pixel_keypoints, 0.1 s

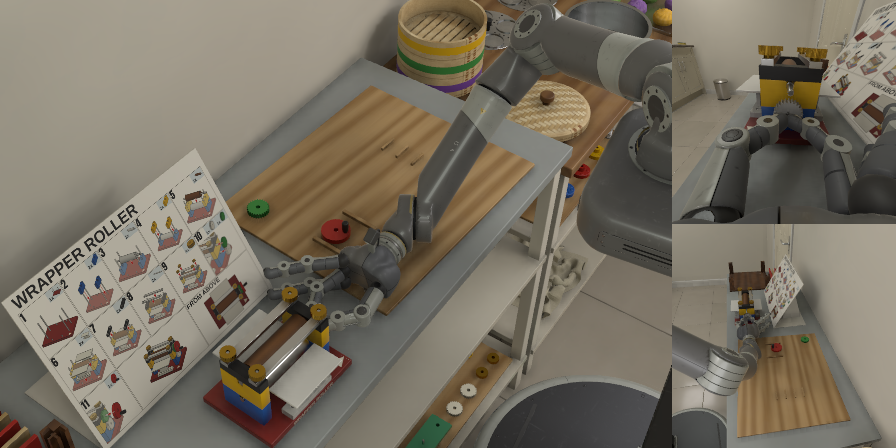R -19 164 1721, -59 63 -50, -80 -42 43, 0, tips 0 -6 174, 30 124 157, 0 12 177, -30 125 157. Base. Camera 1397, -2 -70 -71

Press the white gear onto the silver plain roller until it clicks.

R526577498490650498480642498t500499500i500500500m500493497r500500500
